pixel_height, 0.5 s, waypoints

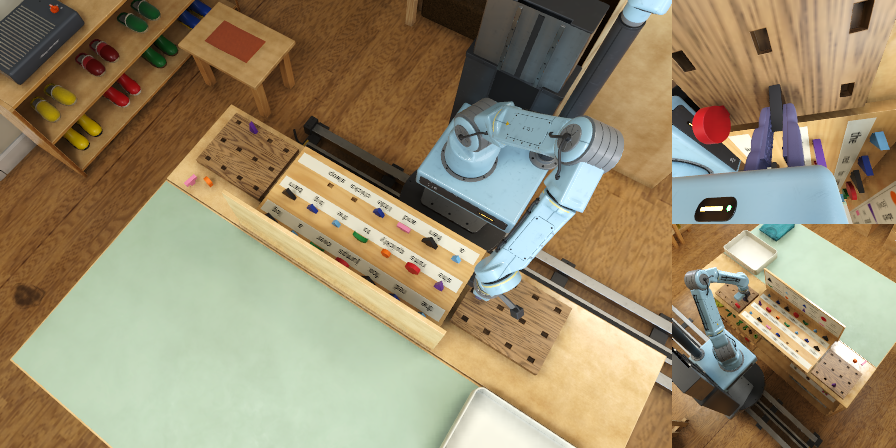R 291 1314 324, 0 100 0, -56 0 -83, 11. Base. Camera 1342, -6 93 37, 100 6 0

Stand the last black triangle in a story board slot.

R477284077500500500489 B500500500
